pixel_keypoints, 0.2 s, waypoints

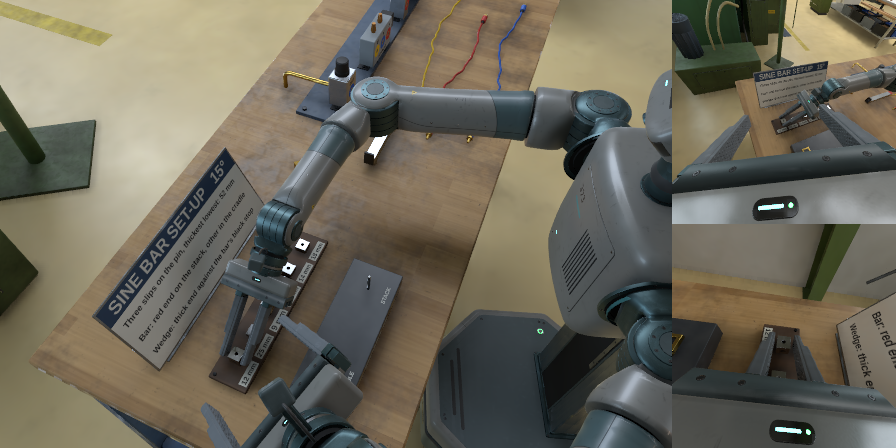R -187 242 982, -33 94 10, -91 -34 24, 34. L -104 179 648, -48 -16 86, 65 -73 23, 128. Base. Camera 1834, 0 -58 -81

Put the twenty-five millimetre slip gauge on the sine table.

R420604503413700503388683503 L455783500455646500374786500
